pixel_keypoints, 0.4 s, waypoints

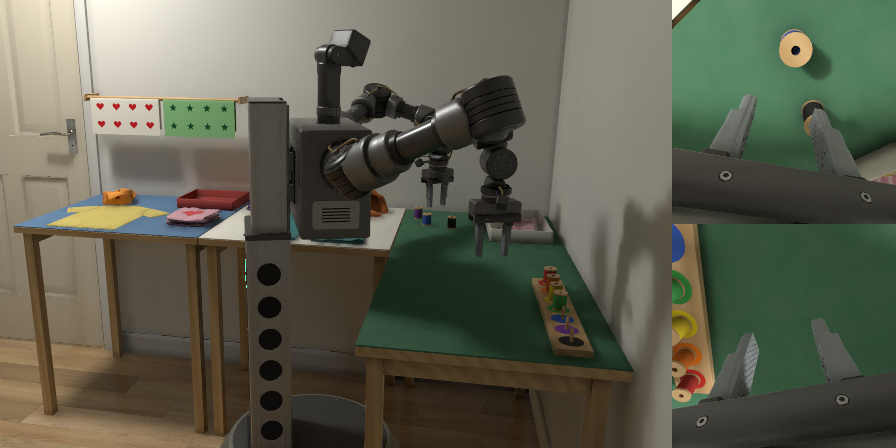R 362 63 1469, -1 97 24, -99 3 -14, 51. L 355 -75 2232, -1 97 24, 86 -11 50, 50. Base. Camera 1332, 1 -97 -25

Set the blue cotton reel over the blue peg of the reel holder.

R657463499668538499639539499 L600417499606465499591468500 B500500551
